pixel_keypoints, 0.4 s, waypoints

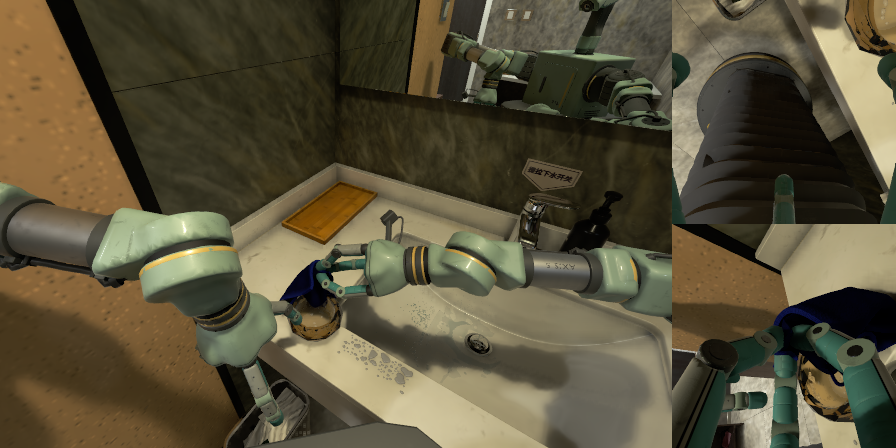R -19 81 530, -88 10 46, 33 82 46, 4, tips 0 -6 147, 9 8 147, -10 7 147. L -110 199 433, 9 71 70, 58 -61 54, 140, tips 0 78 147, 68 -39 147, -68 -39 146. Base. Head -10 36. Camera 503, 0 -81 -59

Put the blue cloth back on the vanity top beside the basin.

R536466418461480413485526451t500535472i461475458m540476459 L397642500459640497382777503t500499500i500499500m500500500
